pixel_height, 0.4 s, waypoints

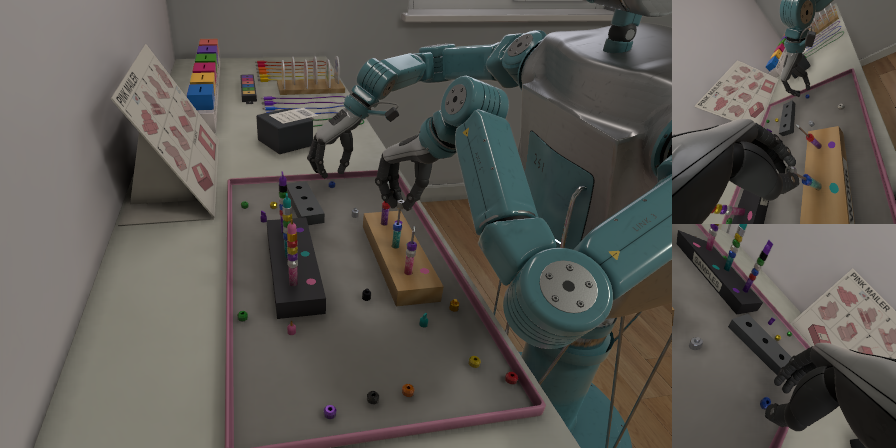R 4 496 1012, 0 100 -1, -94 0 -35, 27, tips 15 26 125, 24 68 125, 6 68 125. L 124 412 727, 0 100 0, 77 0 -64, 7, tips 15 -36 124, 24 -59 125, 6 -58 125. Base. Camera 547, 1 54 84, 100 -3 0

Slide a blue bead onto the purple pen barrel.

R331180023500500500501t500500500i500500500m500500500 L399213108500500500493t500489496i499504499m500508496
